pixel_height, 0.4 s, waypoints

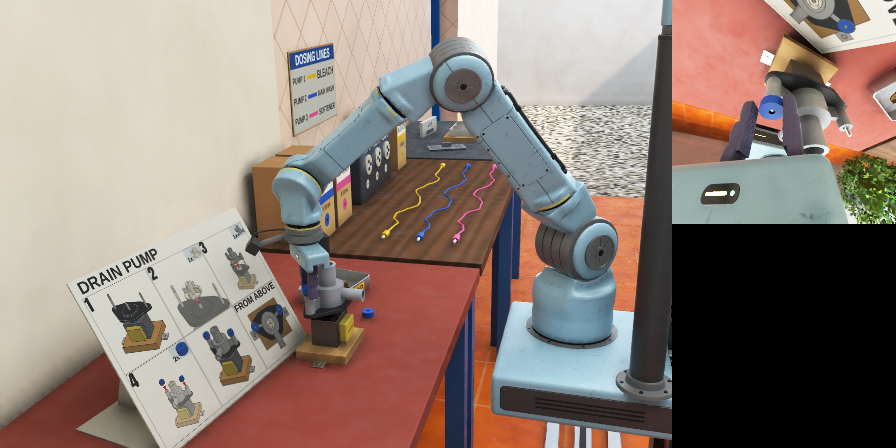R -78 493 1183, -1 100 0, -34 0 94, 31. Base. Camera 643, -2 30 95, 100 5 0

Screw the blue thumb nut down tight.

R301286150500413500508 B500500500
